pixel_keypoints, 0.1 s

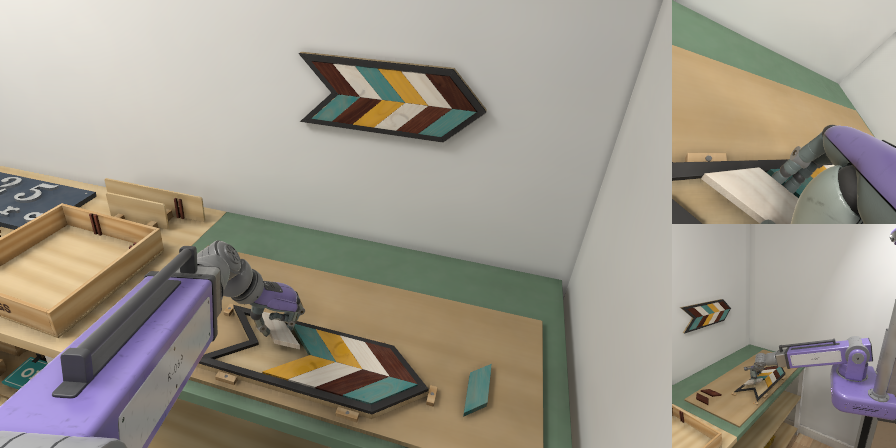R -116 205 1027, -1 85 53, 88 -25 42, 33, tips 15 22 122, 23 70 123, 7 70 123, -8 29 64, -17 31 57. Base. Camera 775, 2 -85 -53

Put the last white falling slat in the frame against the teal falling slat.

R437581501431655504448645498t501514497i499493499m500494498r500500499l501500501 B500500500
